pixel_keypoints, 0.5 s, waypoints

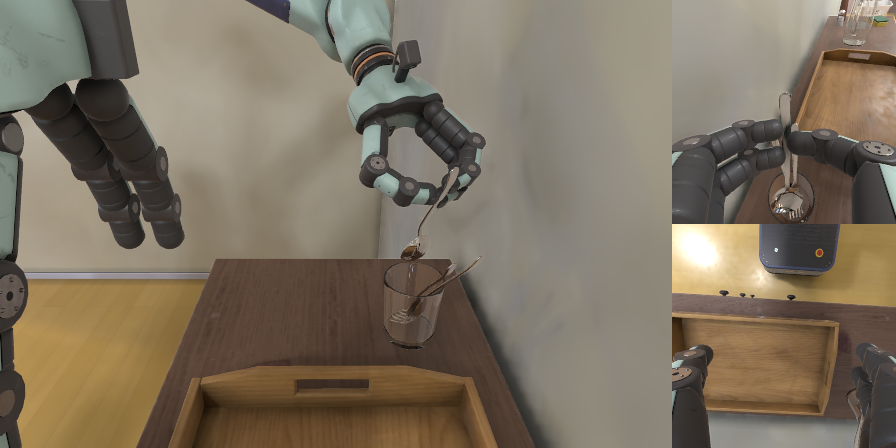R -140 42 253, -1 88 47, -1 -47 88, 152, tips 0 -92 177, 15 90 178, -15 90 178. L 116 -29 487, 34 86 -38, -92 21 -33, 1, tips 0 14 159, 15 -10 160, -15 -9 160. Camera 423, 1 -88 -47

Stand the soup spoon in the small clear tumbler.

R188284498 L565346507603467496616464495t500496498i500502499m500502499
